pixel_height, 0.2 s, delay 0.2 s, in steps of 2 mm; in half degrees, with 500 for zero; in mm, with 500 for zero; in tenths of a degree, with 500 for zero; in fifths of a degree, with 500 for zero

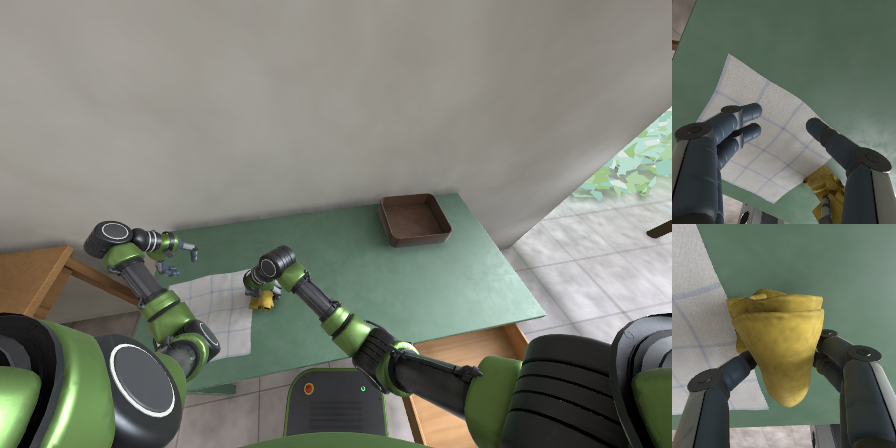R -238 763 284, -5 100 -1, 99 5 11, 28, tips 0 -23 145, 12 22 147, -12 22 147. L -519 696 366, 0 100 0, 71 0 70, 45, tips 0 32 145, 12 -30 146, -12 -31 146. Base. Head 0 52. Camera 1636, 0 79 62, 100 0 0

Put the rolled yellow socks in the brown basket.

R267285463500500500498t500501500i500499500m500499500 L183263470500500500501t500500500i500499500m500500500 B500500500
